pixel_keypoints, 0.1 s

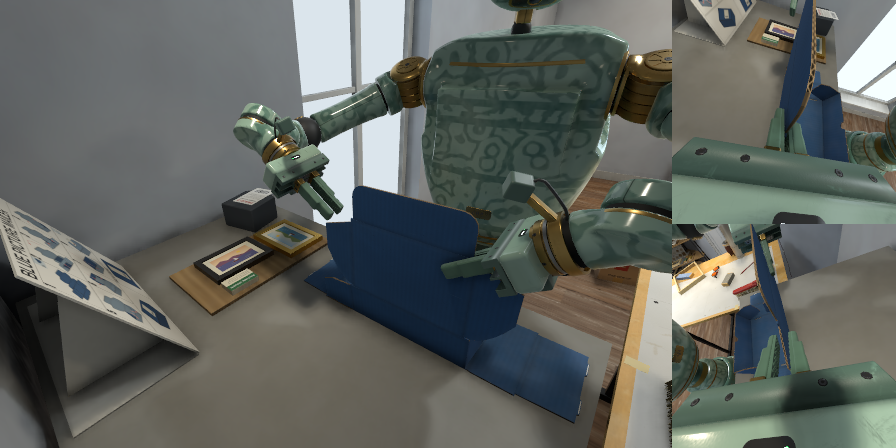R -8 -26 571, 65 73 -21, -68 44 -58, 14. L 165 62 462, -59 29 76, 64 -40 65, 3. Base. Camera 474, -5 -88 -48

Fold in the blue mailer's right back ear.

R441402514489466506476478518 L706538504618561500612571507 B500500500
